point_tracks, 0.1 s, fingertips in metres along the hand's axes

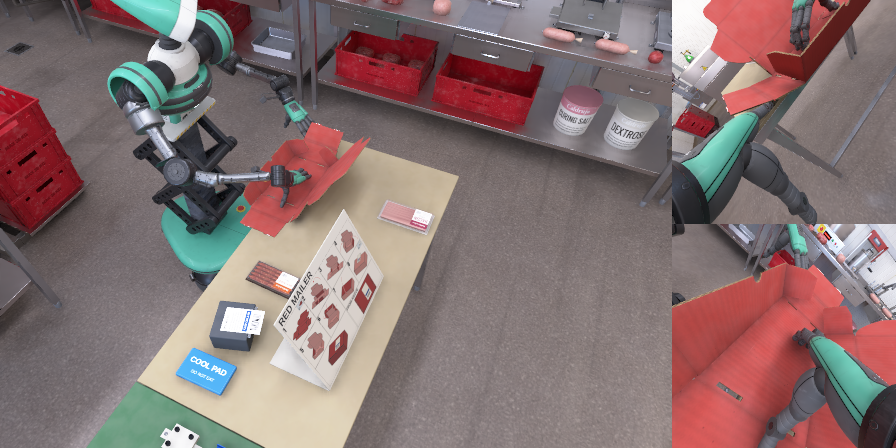R -170 -119 1826, 0 62 78, 37 -73 58, 96, tips 15 -36 106, 21 130 107, 4 130 108, -13 131 105, -31 124 85. L -166 -387 2057, 6 70 71, -64 -52 56, 96, tips 22 31 114, 27 -143 97, 4 -154 102, -18 -145 98, -38 -123 85. Base. Camera 2119, 1 -64 -77
0: (288.1, 169.4, 1.732)
1: (284.0, 202.4, 1.792)
2: (296.9, 181.5, 1.859)
3 thumb: (0.015, -0.036, 0.106)
4 index: (0.021, 0.130, 0.107)
5 middle: (0.004, 0.130, 0.108)
6 ring: (-0.013, 0.131, 0.105)
7 little: (-0.031, 0.124, 0.085)
10: (292.9, 108.9, 1.971)
11: (288.5, 127.6, 2.089)
12: (304.5, 138.8, 2.024)
13 thumb: (0.022, 0.031, 0.114)
14 index: (0.027, -0.143, 0.097)
15 middle: (0.004, -0.154, 0.102)
16 ring: (-0.018, -0.145, 0.098)
17 little: (-0.038, -0.123, 0.085)
base: (0.000, 0.000, 0.000)

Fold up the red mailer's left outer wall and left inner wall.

0: (287.6, 172.7, 1.746)
1: (282.9, 205.3, 1.806)
2: (295.7, 184.5, 1.874)
3 thumb: (0.020, -0.031, 0.110)
4 index: (0.021, 0.129, 0.107)
5 middle: (0.008, 0.123, 0.113)
6 ring: (-0.013, 0.130, 0.104)
7 little: (-0.031, 0.125, 0.083)
10: (300.2, 103.1, 1.931)
11: (296.6, 119.8, 2.055)
12: (307.3, 135.0, 1.986)
13 thumb: (0.022, 0.032, 0.114)
14 index: (0.027, -0.148, 0.090)
15 middle: (0.004, -0.154, 0.101)
